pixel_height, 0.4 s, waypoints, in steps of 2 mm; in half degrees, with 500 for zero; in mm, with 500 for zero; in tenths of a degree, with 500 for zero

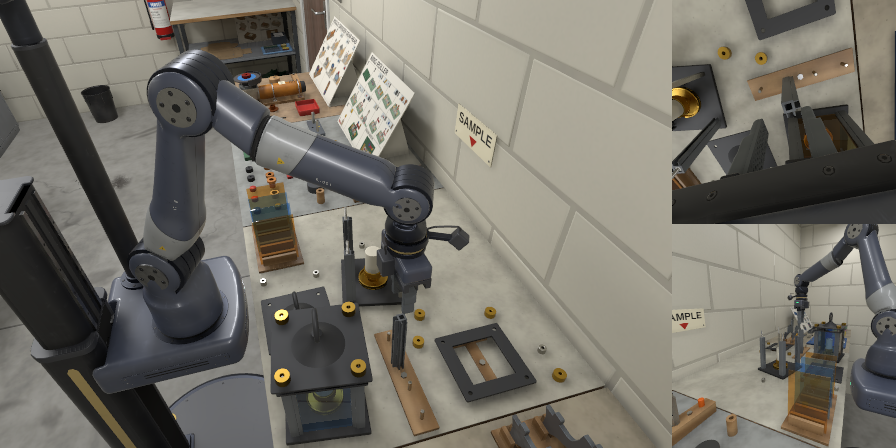R 88 594 520, 0 100 0, 24 0 -97, 39. Base. Camera 1652, -3 63 78, 100 5 0

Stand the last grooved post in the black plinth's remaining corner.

R402309517499500500500 B500500500
